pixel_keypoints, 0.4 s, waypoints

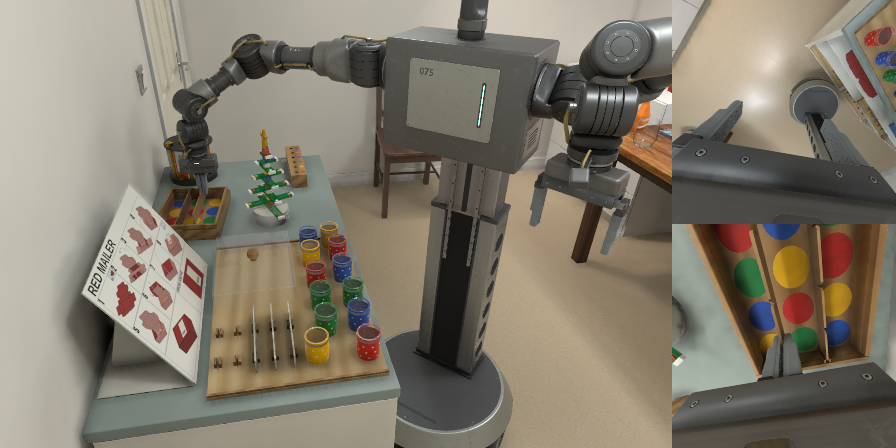R -428 -107 1590, 2 85 52, -100 4 -4, 2. L 389 13 820, 1 85 52, -69 -37 62, 110. Base. Camera 801, -1 -85 -52

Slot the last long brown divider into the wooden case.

R361403503370453503366453503 L749412500
